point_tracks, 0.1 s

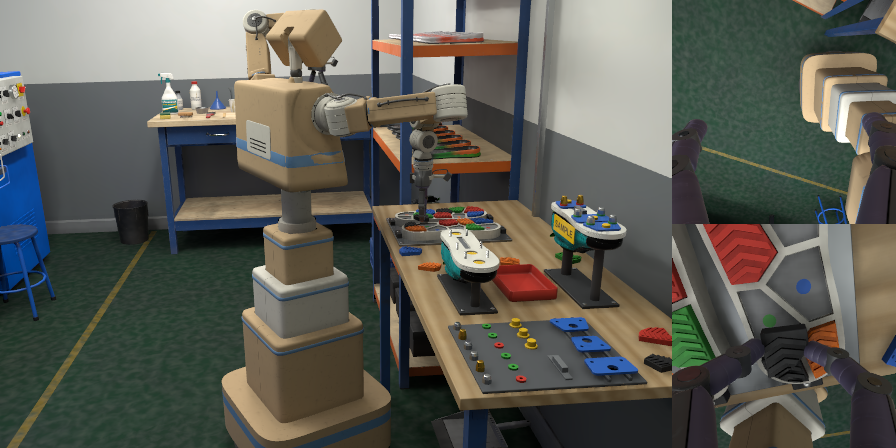R 272 -29 2003, 3 95 30, -22 30 -93, 31, tips 0 -24 146, 0 24 146. L -70 -489 2457, 2 95 30, 49 25 -84, 126, tips 0 75 146, 0 -74 147. Base. Camera 649, -2 -95 -30
0: (422.2, 176.4, 1.968)
1: (422.5, 211.5, 2.027)
2: (421.1, 216.2, 1.979)
3: (0.000, -0.024, 0.146)
4: (0.000, 0.024, 0.146)
10: (315.9, 63.6, 2.421)
11: (325.9, 97.4, 2.396)
12: (308.3, 94.2, 2.518)
13: (0.000, 0.075, 0.146)
14: (0.000, -0.074, 0.147)
base: (0.000, 0.000, 0.000)

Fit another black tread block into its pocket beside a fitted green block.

0: (413.7, 173.3, 2.016)
1: (413.8, 208.2, 2.069)
2: (412.4, 211.4, 2.035)
3: (0.000, -0.015, 0.144)
4: (0.000, 0.011, 0.142)
10: (315.8, 63.7, 2.422)
11: (325.8, 97.4, 2.396)
12: (308.2, 94.3, 2.518)
